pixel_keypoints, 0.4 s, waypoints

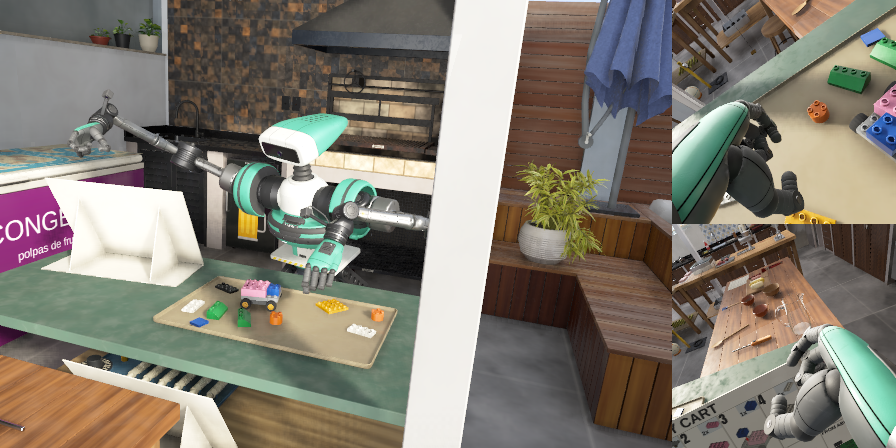R -722 -212 1533, 53 74 -42, -72 14 -68, 22, tips 16 21 106, 17 73 107, 6 44 74, -10 40 66, -22 39 59. L -62 171 1301, -20 94 29, 33 -22 92, 22, tips 17 -21 106, 17 -73 108, 6 -43 74, -10 -40 66, -22 -39 60. Base. Camera 568, 7 -97 -25

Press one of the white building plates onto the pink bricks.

R245353500268392502249393498t500500500m500500500r500500500l500500499 L523555462516621457518629460t500500500i500500500m500500500r500500500l501500499 B500500500
